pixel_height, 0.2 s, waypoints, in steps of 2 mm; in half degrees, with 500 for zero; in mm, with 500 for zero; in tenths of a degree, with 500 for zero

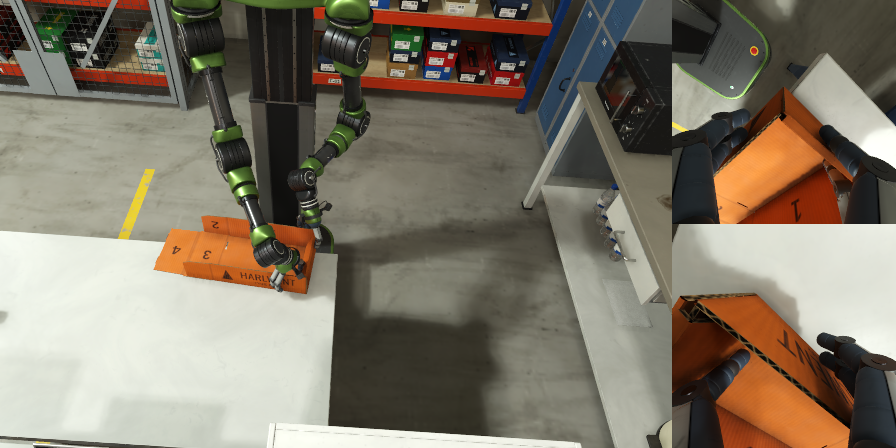R -84 1504 972, 0 100 0, -74 0 -67, 75, tips 0 -47 145, 12 44 147, -12 47 146. L -15 1457 1130, -2 100 -3, 52 -1 -85, 78, tips 0 48 146, 12 -45 147, -12 -48 146. Base. Camera 2354, 4 77 63, 100 -5 0

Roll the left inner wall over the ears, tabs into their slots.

R288279425500500500500t500500500i500500500m500499500 L309234450504505502501t500501500i500499500m500499500 B500500500
